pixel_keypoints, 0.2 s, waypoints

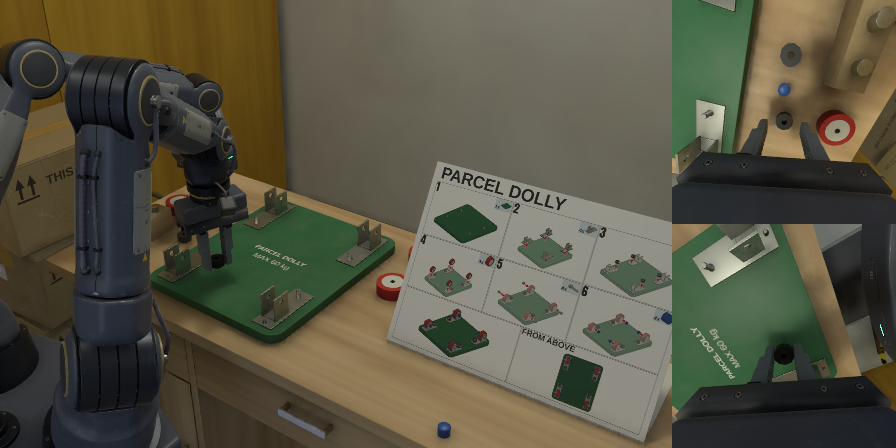R -202 60 1366, 2 87 50, -85 28 -45, 26. L -248 -46 1598, 2 87 50, -90 -21 39, 46. Base. Camera 1550, -2 -87 -50

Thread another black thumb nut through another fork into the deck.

R374458500392546499369556501 L369389503 B500500500
